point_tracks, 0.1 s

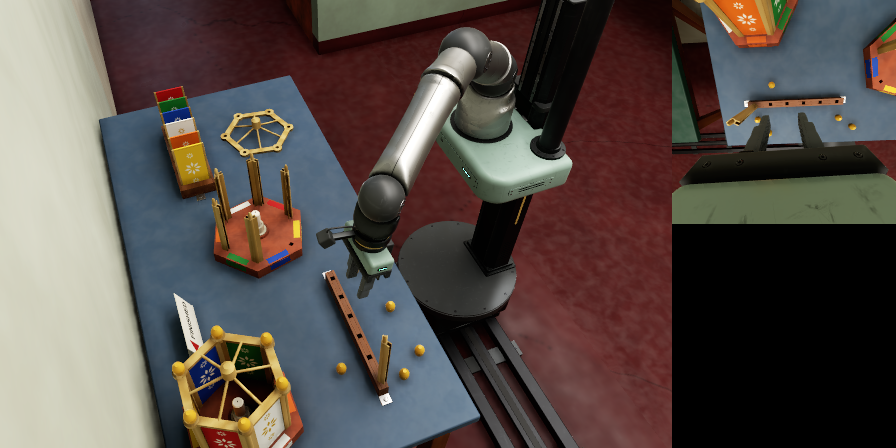R 41 110 1143, -15 68 72, -40 -70 59, 40. Camera 1202, 0 -64 -76
0: (368.6, 239.3, 1.057)
1: (363.5, 293.2, 1.126)
2: (350.2, 269.3, 1.161)

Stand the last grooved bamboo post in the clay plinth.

0: (393.4, 262.9, 1.033)
1: (384.5, 317.2, 1.100)
2: (371.0, 291.8, 1.136)
